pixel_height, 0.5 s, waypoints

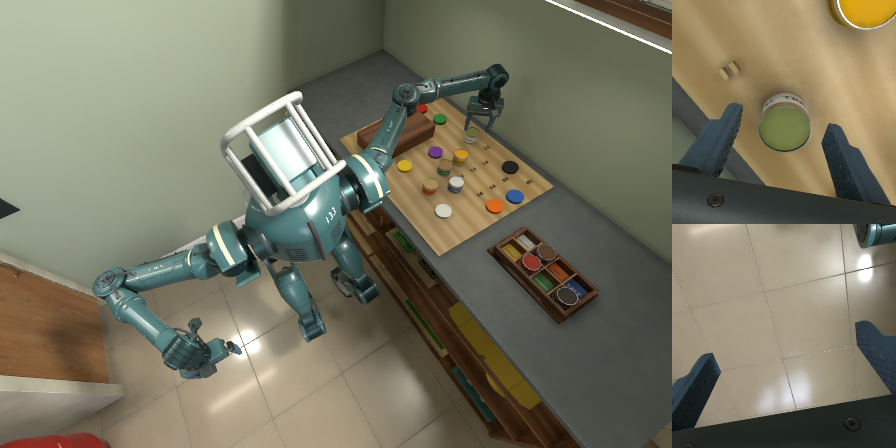R -426 914 103, -1 100 0, 86 1 51, 110. L 460 853 908, 1 100 -1, -97 1 25, 66. Base. Camera 947, -8 86 51, 100 10 0

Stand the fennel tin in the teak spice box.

R218361033500500498500 L474123094500501500500 B501500500
